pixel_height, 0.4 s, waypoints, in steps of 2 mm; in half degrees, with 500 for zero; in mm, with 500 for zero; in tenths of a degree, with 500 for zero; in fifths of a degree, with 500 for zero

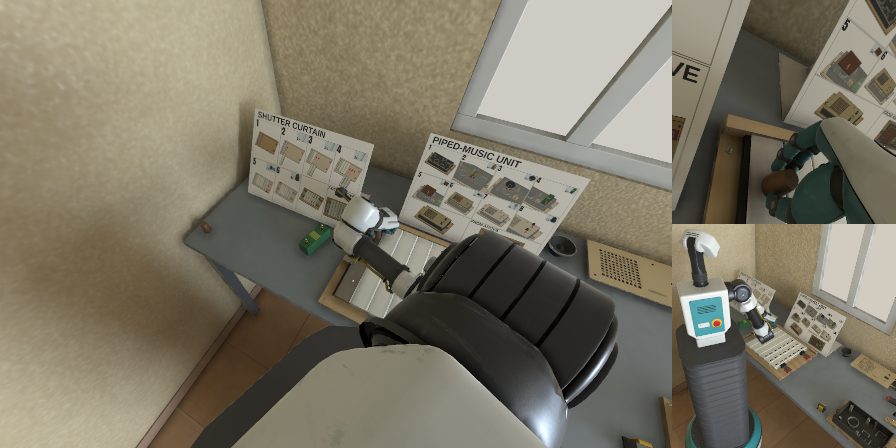R 132 714 484, -1 100 0, 79 0 61, 19, tips 14 28 124, 23 62 125, 6 62 125, -10 43 56, -22 41 51. Base. Head -42 54. Camera 1542, 0 81 58, 100 0 0

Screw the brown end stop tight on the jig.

R376230414499552499503t501498500i500503500m500502500r500500500l500500500 B500500500
